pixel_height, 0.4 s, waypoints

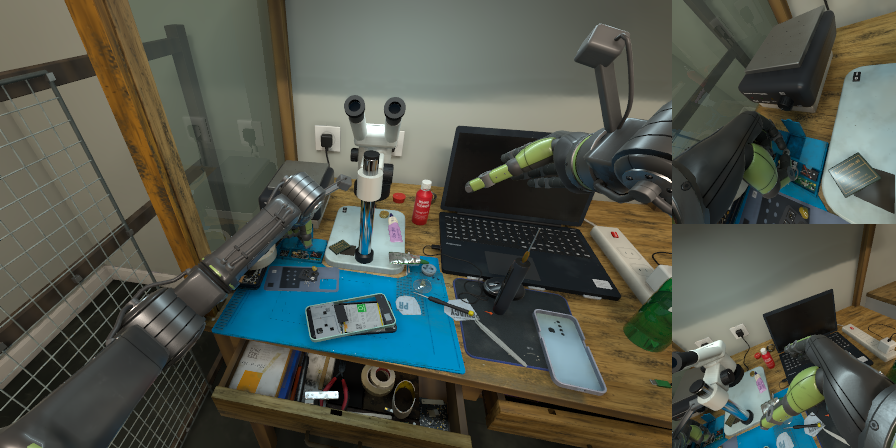R 230 213 406, -53 64 56, 73 1 68, 96, tips 15 -12 123, 21 106 124, 4 106 125, -13 107 122, -28 104 102. L -83 488 568, 12 99 3, 56 -5 -82, 1, tips 18 -34 106, 19 -57 108, 6 -44 64, -10 -42 57, -22 -42 52. Camera 517, 0 60 80, 100 0 0

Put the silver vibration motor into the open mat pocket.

R493171304500500500500 L303242023498497501499t501495498i501504498m500500500r500501500l500500500
